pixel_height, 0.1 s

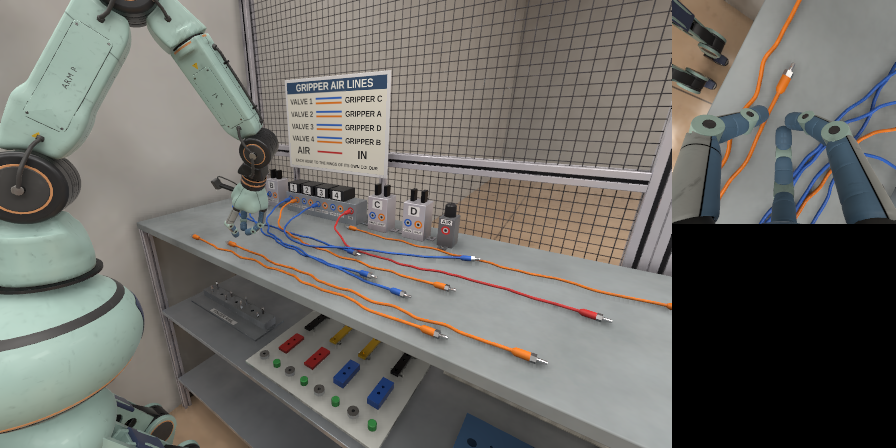R -256 305 810, -32 90 30, 60 -5 80, 15, tips 0 -27 147, 9 5 146, -9 5 147. Base. Camera 366, -1 34 94, 100 2 0

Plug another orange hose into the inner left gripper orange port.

R242234043495500495500t500500500i500500500m500500500 B500500500
